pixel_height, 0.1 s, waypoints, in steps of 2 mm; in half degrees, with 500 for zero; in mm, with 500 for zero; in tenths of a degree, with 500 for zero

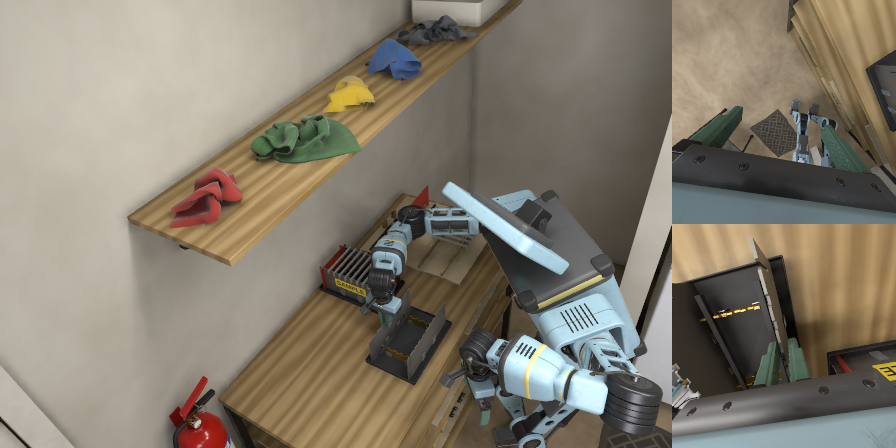R -11 1351 1150, 1 100 1, -83 0 56, 14. L 198 1190 734, 0 100 0, -11 0 99, 110. Base. Camera 2275, -8 62 78, 99 14 0

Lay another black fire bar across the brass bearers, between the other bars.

R384311484499500500500 L474398542 B500500500
